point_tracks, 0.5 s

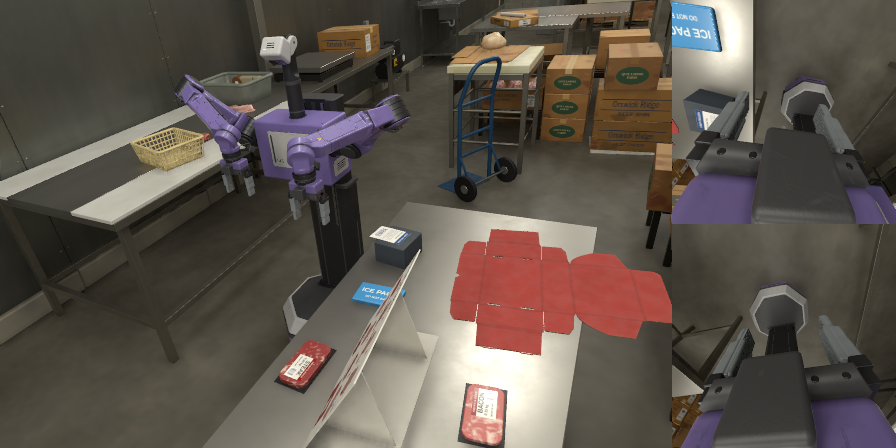R -355 -126 1754, 12 87 49, -86 -16 49, 94. L -75 -21 1443, 12 87 49, -86 -16 49, 94. Base. Camera 883, -12 -86 -49
0: (232.3, 159.1, 1.696)
1: (251.3, 191.0, 1.726)
2: (228.1, 187.3, 1.782)
10: (304.5, 180.3, 1.384)
11: (295.1, 213.3, 1.470)
12: (326.1, 218.9, 1.415)
base: (0.000, 0.000, 0.000)

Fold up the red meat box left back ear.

0: (232.4, 159.1, 1.695)
1: (251.5, 191.1, 1.726)
2: (228.2, 187.3, 1.782)
10: (304.7, 180.6, 1.384)
11: (295.3, 213.5, 1.470)
12: (326.4, 219.2, 1.414)
base: (0.111, 0.019, 0.340)
